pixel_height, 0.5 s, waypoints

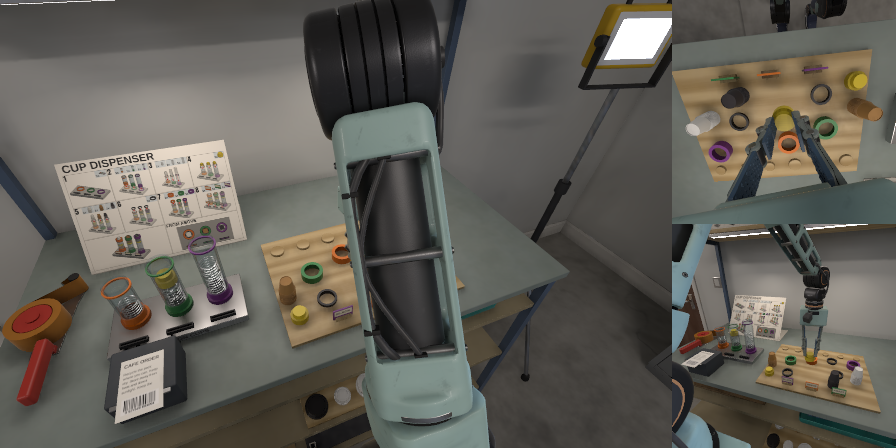R 58 552 552, 0 100 0, -86 0 -51, 30. Base. Camera 691, 0 65 76, 100 0 0

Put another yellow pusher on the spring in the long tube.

R285230217499500500491 B500500500
